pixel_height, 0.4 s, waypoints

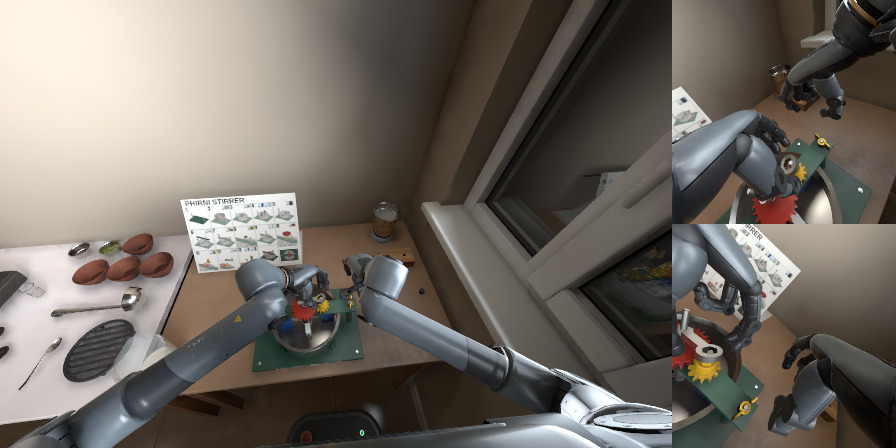R 55 594 337, -1 100 0, -28 0 96, 24, tips 17 18 108, 26 74 109, 6 44 75, -13 40 66. L -48 586 292, 32 93 -18, -32 -7 -94, 44, tips 17 -17 123, 26 -77 125, 6 -77 124, -13 -40 67. Base. Head -4 46. Camera 798, 0 72 70, 100 0 0

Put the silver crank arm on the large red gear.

R354281204t500500500i500501500m500500500r500500499 L319297199496500495499t500500500i500500500m500500500r500500501 B500500500
